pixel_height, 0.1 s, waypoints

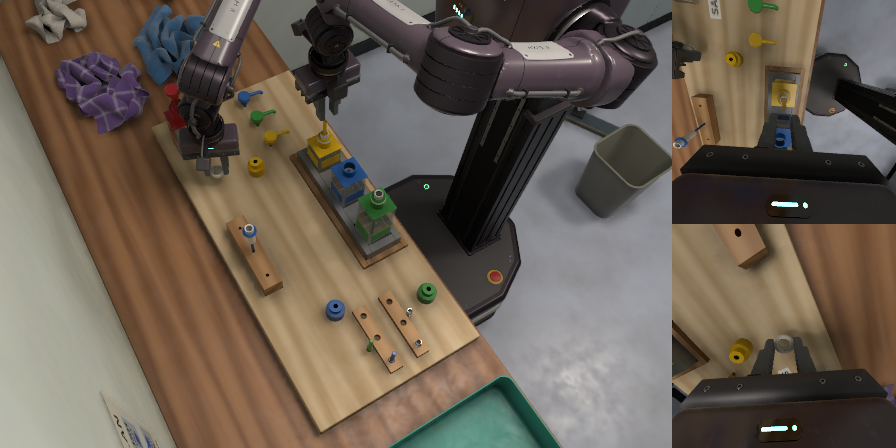R -216 1080 712, 0 100 0, -99 0 -14, 27. L 14 936 757, 0 100 0, 86 0 51, 19. Base. Camera 1168, 3 88 48, 100 -3 0

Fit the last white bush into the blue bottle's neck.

R255160136500500500491 L343135241500500500505 B500500500
